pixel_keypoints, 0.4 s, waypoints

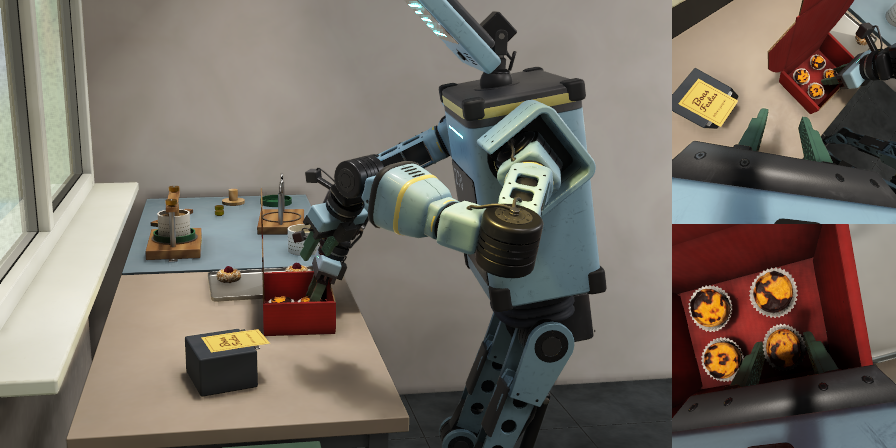R -59 181 1962, -38 90 20, -10 -25 96, 54. L -37 53 1650, -39 66 64, 76 -16 63, 44. Base. Camera 703, 0 -97 -26

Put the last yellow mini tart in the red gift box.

R493547500475625497473605504 L504477500493534500467543500 B500500500
